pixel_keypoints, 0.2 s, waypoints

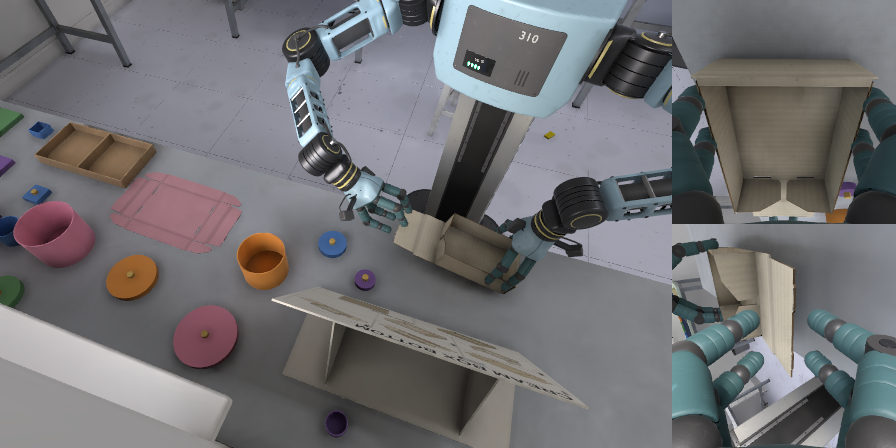R 132 -12 858, 74 57 34, -57 27 78, 34, tips 19 -25 131, 19 25 131, -19 25 131, -19 -25 131. L 354 72 833, -22 48 85, -36 77 -52, 108, tips 18 62 131, 19 -62 131, -19 -62 131, -19 63 131. Base. Camera 781, -1 -57 -82

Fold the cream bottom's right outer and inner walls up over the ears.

R525446500574489497555500503t500500500i500500501m500501500r500499500 L701510500661582505668517496t500487503i500520504m500519504r500481504 B500500500
